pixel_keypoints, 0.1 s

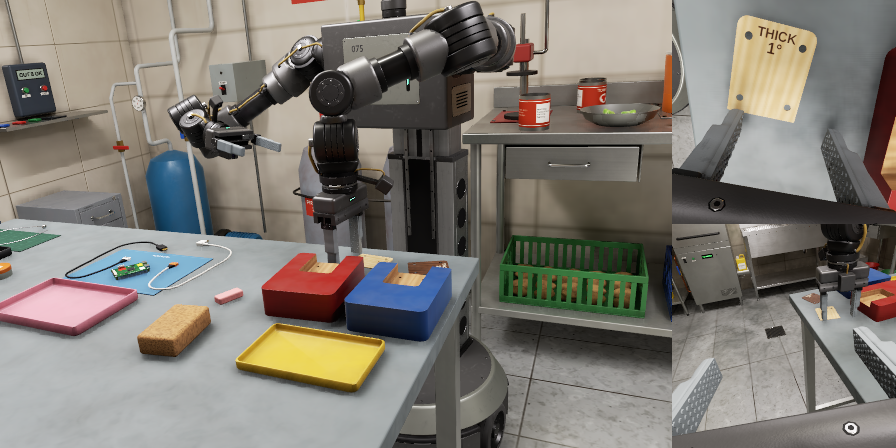R -177 -172 1266, 80 31 -52, -59 19 -79, 110. L 17 54 1017, 8 95 31, -56 30 -77, 66. Camera 389, -8 -95 -31

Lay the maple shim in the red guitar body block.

R387369500 L506448501498554501523530501
